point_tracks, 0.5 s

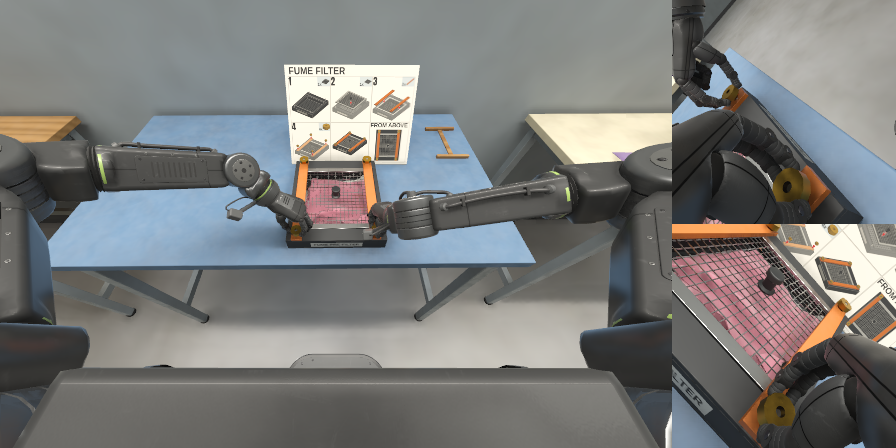R 106 15 581, -1 58 81, -17 -80 57, 21, tips 13 23 104, 21 56 105, 5 58 105, -9 36 47, -18 35 43. L -105 16 581, -1 57 82, -99 -13 8, 21, tips 13 -23 104, 21 -56 105, 5 -57 105, -8 -36 47, -18 -35 43. Base. Head 0 55. Camera 552, 0 -57 -82
0: (384.2, 197.5, 0.484)
1: (377.9, 235.2, 0.570)
2: (373.6, 222.3, 0.593)
3: (0.013, 0.023, 0.104)
4: (0.021, 0.056, 0.105)
5: (0.005, 0.058, 0.105)
6: (-0.009, 0.036, 0.047)
7: (-0.018, 0.035, 0.043)
10: (286.9, 198.7, 0.482)
11: (286.8, 228.1, 0.582)
12: (302.1, 230.2, 0.579)
13: (0.013, -0.023, 0.104)
14: (0.021, -0.056, 0.105)
15: (0.005, -0.057, 0.105)
16: (-0.008, -0.036, 0.047)
17: (-0.018, -0.035, 0.043)
base: (0.000, 0.000, 0.000)
head: (0.001, 0.960)

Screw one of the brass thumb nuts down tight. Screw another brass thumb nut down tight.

0: (384.0, 197.5, 0.484)
1: (372.2, 230.9, 0.578)
2: (379.3, 225.7, 0.587)
3: (0.014, 0.048, 0.094)
4: (0.018, 0.043, 0.100)
5: (0.005, 0.044, 0.099)
6: (-0.009, 0.036, 0.046)
7: (-0.018, 0.034, 0.043)
10: (286.1, 198.8, 0.482)
11: (293.3, 225.5, 0.588)
12: (295.6, 233.3, 0.574)
13: (0.014, -0.044, 0.097)
14: (0.019, -0.045, 0.102)
15: (0.005, -0.045, 0.100)
16: (-0.009, -0.036, 0.047)
